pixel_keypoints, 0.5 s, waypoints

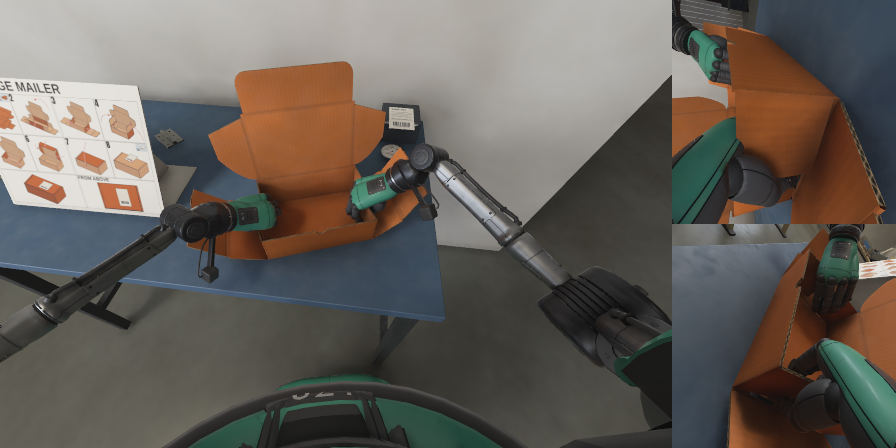R 68 -16 666, -3 44 90, -99 7 -7, 0, tips 9 44 122, 21 52 124, 8 57 127, -13 49 122, -27 50 110. L -174 -15 662, -9 -9 99, -99 11 -8, 0, tips 16 -41 123, 21 -53 125, 3 -52 125, -13 -51 121, -28 -50 109. Base. Head -5 50. Camera 550, 1 -59 -81

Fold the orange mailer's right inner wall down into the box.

R534451499532489500521491499t499497500i500503500m500502500r500503500l500503500 L423503518427494514436493514t504466481i498518491m501508496r501504498l501500500 B500500500 E501500
